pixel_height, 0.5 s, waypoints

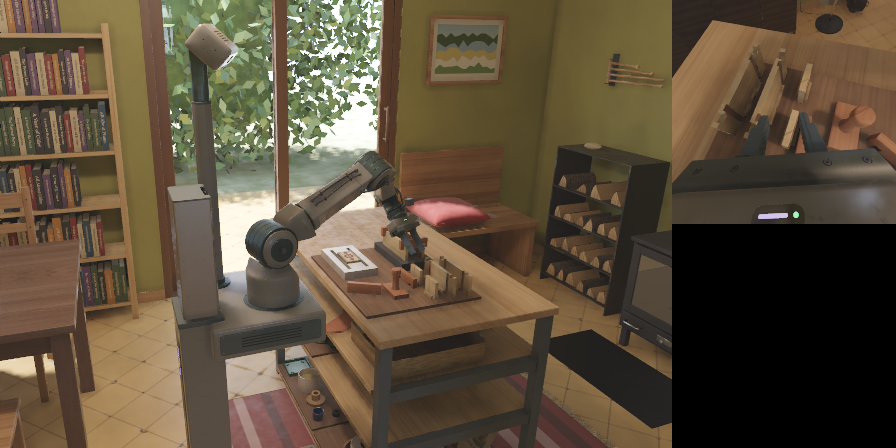R 288 729 1876, 47 72 -51, -74 0 -68, 38. Base. Camera 863, 0 32 95, 100 -1 0

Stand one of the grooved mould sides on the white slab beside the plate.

R438254131500537500500
